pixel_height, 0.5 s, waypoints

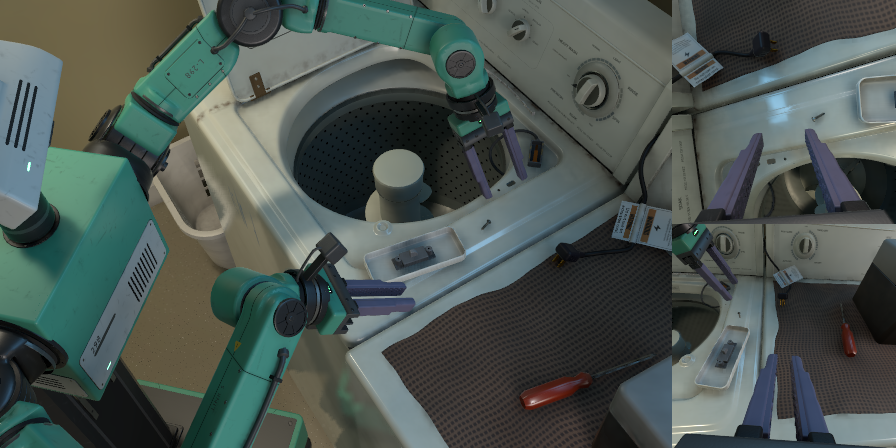R 5 853 517, 75 58 33, 40 0 -92, 15. L 174 920 757, 32 91 -25, -90 21 -37, 49. Camera 979, -7 80 60, 100 9 0

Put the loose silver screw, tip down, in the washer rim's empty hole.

R399296126 L496190056518539504486
